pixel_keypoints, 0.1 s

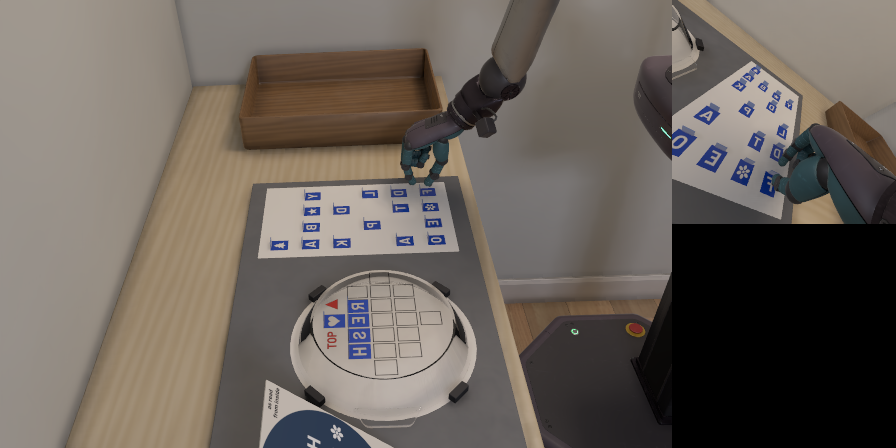R 156 -83 1208, -2 77 64, -99 -9 6, 5, tips 15 33 124, 15 61 126, 7 43 74, -10 40 66, -22 39 60. Base. Camera 750, -4 -77 -63

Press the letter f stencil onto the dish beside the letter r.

R590358507587440507577440506t500500500i500500500m500500500r500500499l500500500 B500500500
